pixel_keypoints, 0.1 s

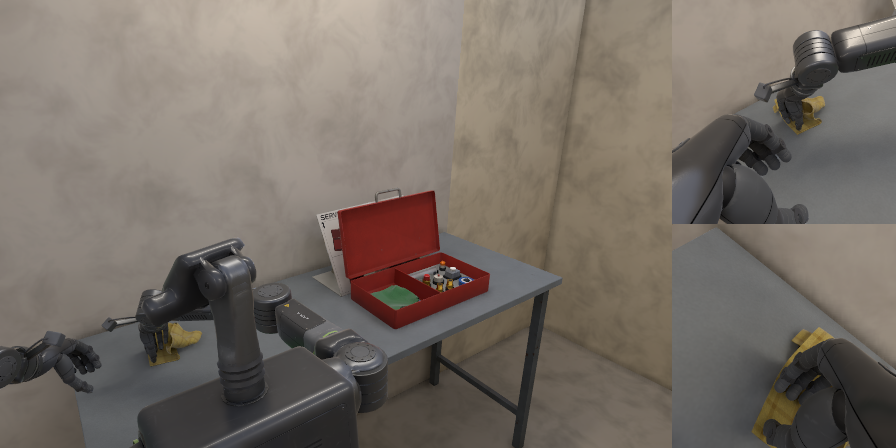R -513 361 1266, 2 94 34, -49 -29 82, 28, tips 15 25 124, 21 69 125, 4 69 125, -13 69 122, -28 71 109. L -518 320 959, 41 73 55, 24 50 -83, 45, tips 15 -17 124, 21 -77 125, 4 -77 125, -12 -78 122, -27 -79 109. Base. Camera 782, -1 -94 -34

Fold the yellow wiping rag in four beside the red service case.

R309638501t500500500i500500500m500500500r500500500l500500500 L212675500252741503258709497t500499500i500500500m500501500r500500500l500500500
